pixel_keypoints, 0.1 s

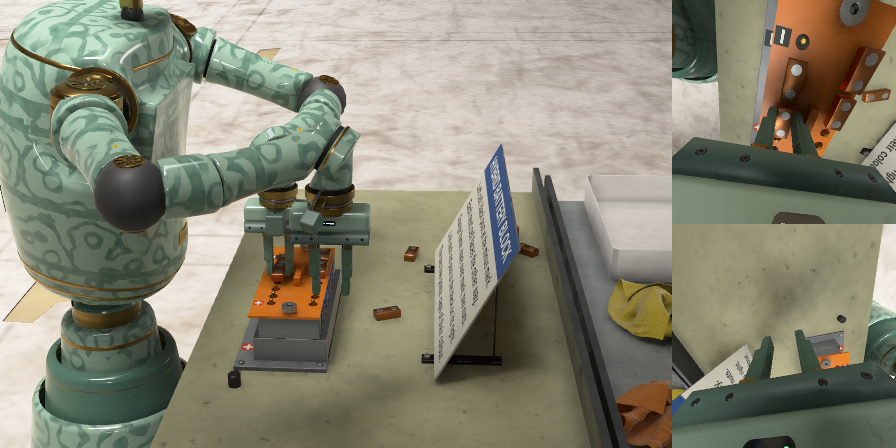R -7 88 1521, 1 92 38, -100 -2 7, 31. L -98 76 1835, 1 93 37, 100 3 -8, 21. Base. Camera 875, -2 -93 -38

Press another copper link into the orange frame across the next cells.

R493475500 L441471501449568502437568501 B500500500
